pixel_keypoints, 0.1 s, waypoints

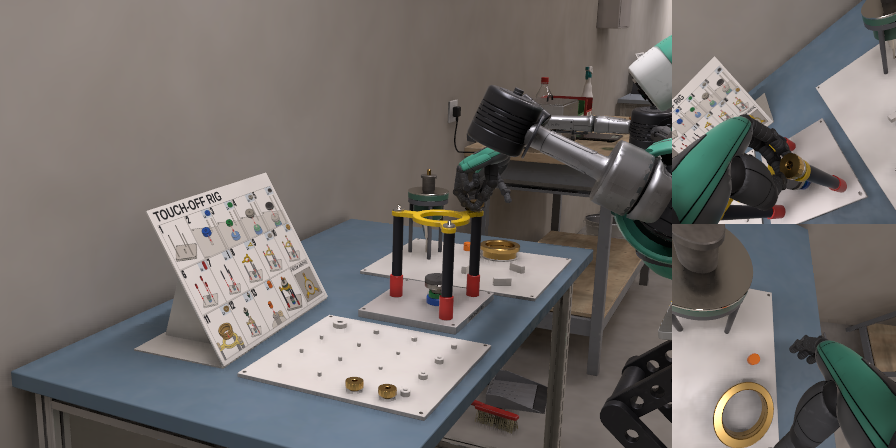R 392 -47 2157, 15 99 -5, -44 11 89, 96, tips 15 -25 116, 21 119 116, 4 120 117, -12 120 114, -28 115 94. L 291 -39 1769, -1 97 22, 92 9 -38, 0, tips 6 -42 120, 22 -63 126, 5 -52 122, -10 -43 56, -22 -42 51. Base. Camera 587, 1 -97 -24

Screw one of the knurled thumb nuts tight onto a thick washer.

R646402501666466501640475501t500499500i500500500m500500500r500500500l499501499 L643381502646468501634466505t515466479i497528488m500516491r500500500l501501501 B500500500
